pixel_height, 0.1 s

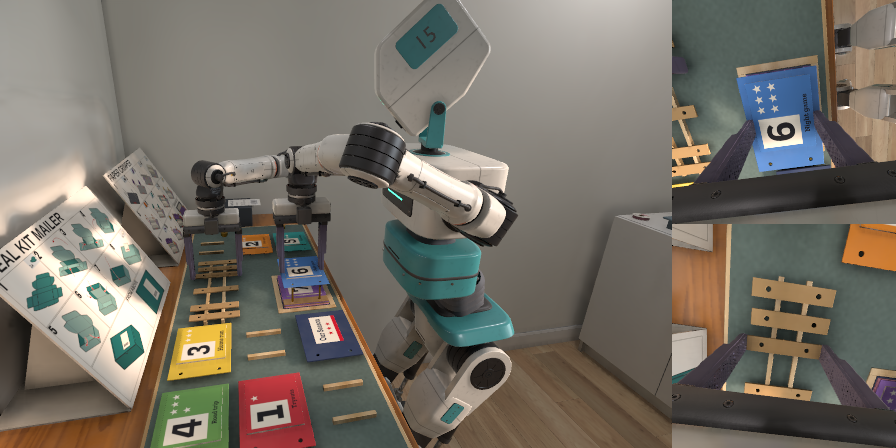R -295 477 909, 0 100 0, 97 0 24, 105. L -70 426 859, 0 100 0, 97 0 24, 84. Base. Camera 505, 1 35 94, 100 -3 0

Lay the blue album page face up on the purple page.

R215271028500500500494 L300268069500500500494 B500500500
